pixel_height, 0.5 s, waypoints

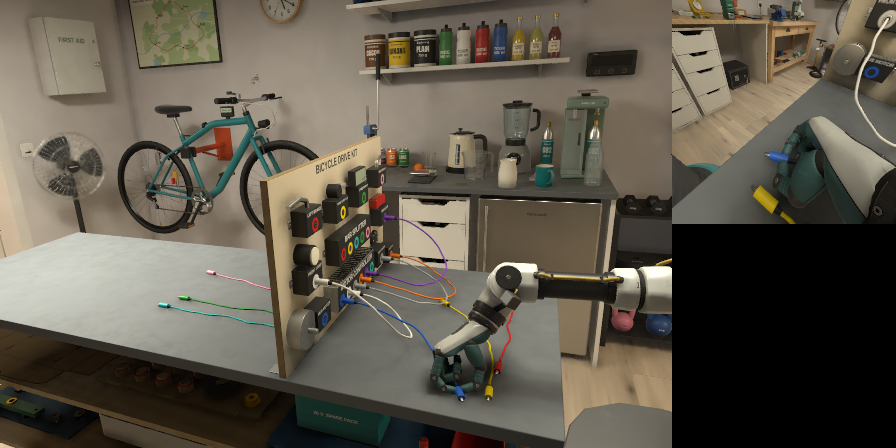R 193 563 745, -4 88 -48, -100 0 8, 1, tips 18 34 106, 19 56 108, 7 44 67, -10 40 59, -21 40 53. Base. Camera 560, -2 29 96, 100 5 0

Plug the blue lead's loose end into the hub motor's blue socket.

R456373038498506497499t500504499i500494498m500501496r499502498l500501499 B500500500
